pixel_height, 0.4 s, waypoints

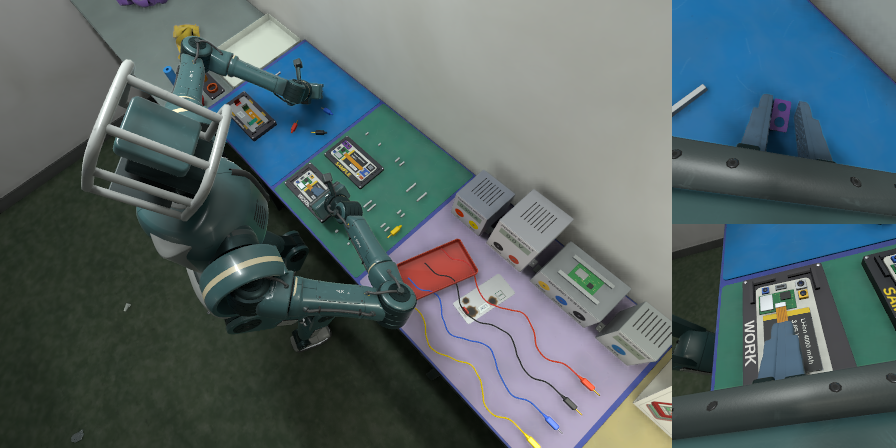R -199 1078 598, -54 54 64, 76 -1 65, 0. L -215 1095 1028, 18 70 69, 97 0 -25, 24. Base. Camera 1110, -11 91 41, 99 12 0

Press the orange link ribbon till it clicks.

R315190032498500499500 L314087018499500501501 B500500500
